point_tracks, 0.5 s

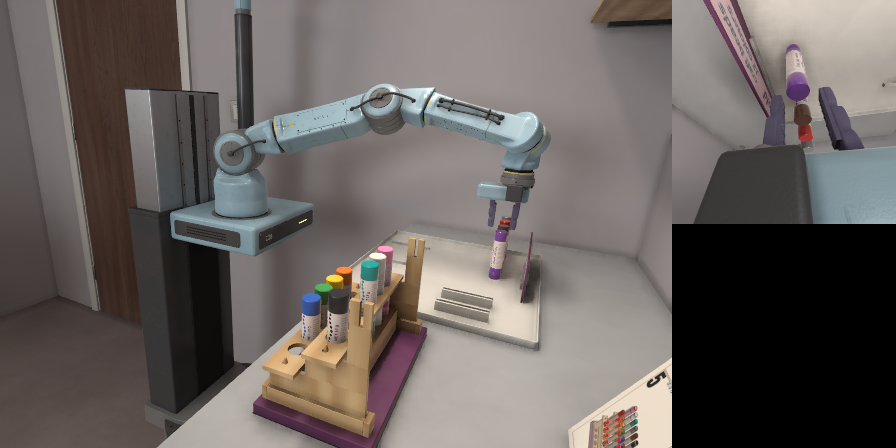R 394 -1 904, -3 96 28, -89 -16 43, 35. Base. Camera 382, 4 -96 -28
0: (517.9, 169.7, 0.870)
1: (522.6, 224.6, 0.892)
2: (496.4, 220.8, 0.916)
base: (0.000, 0.000, 0.000)

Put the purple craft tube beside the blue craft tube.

0: (516.6, 174.5, 0.873)
1: (521.4, 229.0, 0.895)
2: (495.4, 225.2, 0.919)
